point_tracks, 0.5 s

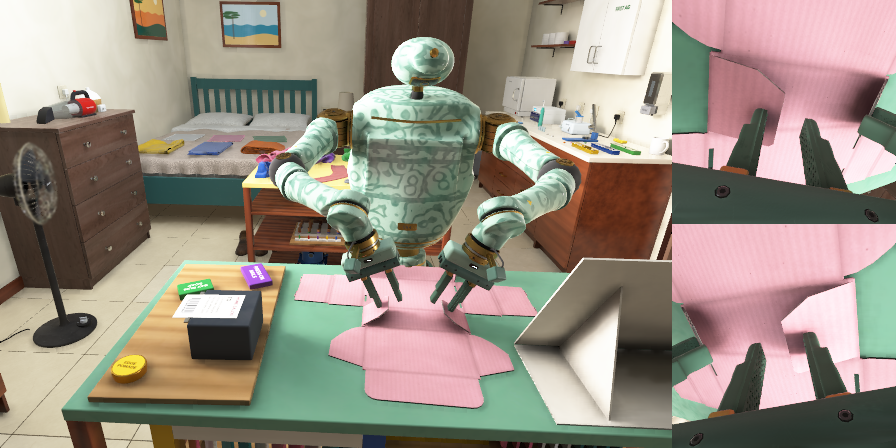R 110 156 894, 40 86 30, -91 34 25, 35. L 226 161 886, -42 82 39, -90 -44 -6, 31. Base. Camera 1325, 1 -93 -37
0: (365.1, 248.7, 0.858)
1: (399.2, 292.9, 0.887)
2: (374.8, 300.6, 0.901)
10: (474.4, 254.5, 0.839)
11: (432.0, 294.7, 0.884)
12: (453.5, 305.1, 0.887)
base: (0.000, 0.000, 0.000)

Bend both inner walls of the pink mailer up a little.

0: (347.7, 212.9, 0.875)
1: (377.6, 261.1, 0.908)
2: (342.8, 266.8, 0.922)
10: (495.8, 220.2, 0.848)
11: (455.5, 265.5, 0.895)
12: (490.4, 275.8, 0.894)
